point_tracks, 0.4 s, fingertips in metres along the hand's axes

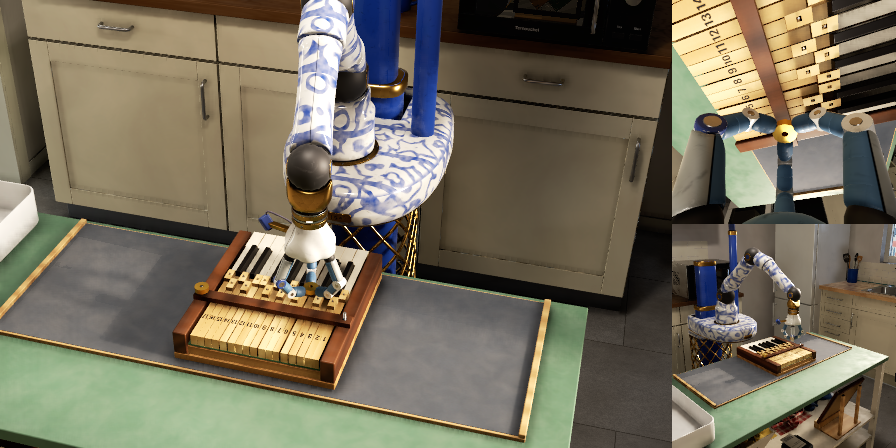R -44 119 1775, -1 83 56, 88 -26 39, 20, tips 0 -18 131, 16 9 131, -15 10 131. Base. Camera 1197, 1 -83 -55
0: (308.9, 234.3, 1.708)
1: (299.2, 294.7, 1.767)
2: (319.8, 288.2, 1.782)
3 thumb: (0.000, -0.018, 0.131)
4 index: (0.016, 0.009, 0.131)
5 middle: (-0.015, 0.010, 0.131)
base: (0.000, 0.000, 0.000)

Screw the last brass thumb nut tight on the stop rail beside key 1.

0: (339.9, 244.3, 1.691)
1: (333.8, 304.8, 1.751)
2: (345.2, 298.9, 1.764)
3 thumb: (0.000, -0.014, 0.129)
4 index: (0.008, 0.005, 0.127)
5 middle: (-0.007, 0.007, 0.127)
